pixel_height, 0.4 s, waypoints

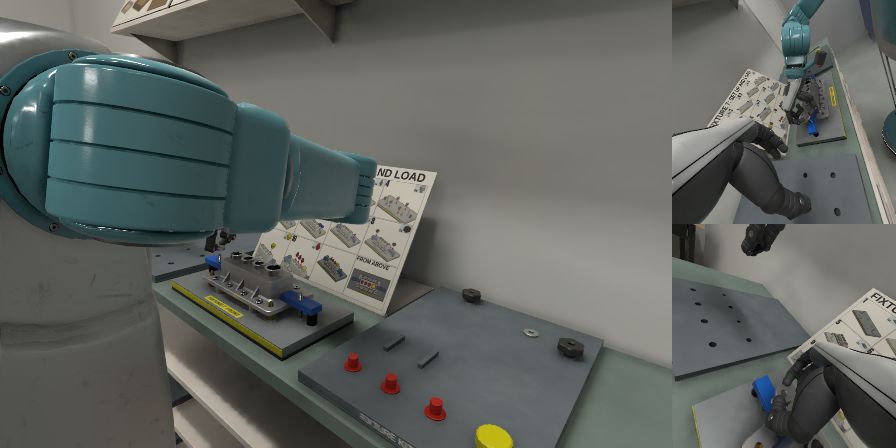R -240 274 787, -16 99 3, 22 0 98, 9, tips 18 30 107, 18 63 108, 6 45 64. L -409 149 885, 0 100 0, -99 0 12, 65, tips 15 -7 125, 21 -87 125, 4 -87 125. Base. Camera 355, 1 25 97, 100 -4 0

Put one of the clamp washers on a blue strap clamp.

R218254071500500500491t498502499i501496498m500499501 L155181206500500500499t500500500i500499500m500500500 B500500500
